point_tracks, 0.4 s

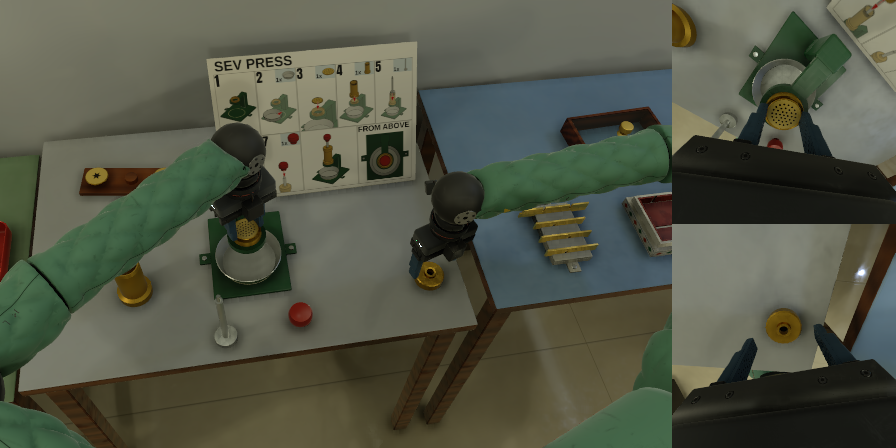R 190 74 1208, -6 57 82, 88 -36 31, 80. L -166 4 1144, -6 57 82, 80 -46 38, 45. Camera 1085, 6 -56 -82
0: (445.9, 226.7, 1.110)
1: (411.3, 271.4, 1.193)
2: (454.1, 251.7, 1.224)
10: (240.2, 184.9, 1.045)
11: (259.5, 217.1, 1.156)
12: (229.1, 233.6, 1.132)

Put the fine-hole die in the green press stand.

0: (445.9, 226.6, 1.110)
1: (411.3, 271.4, 1.192)
2: (454.2, 251.7, 1.224)
10: (240.6, 185.0, 1.046)
11: (262.8, 215.6, 1.159)
12: (226.3, 235.5, 1.129)
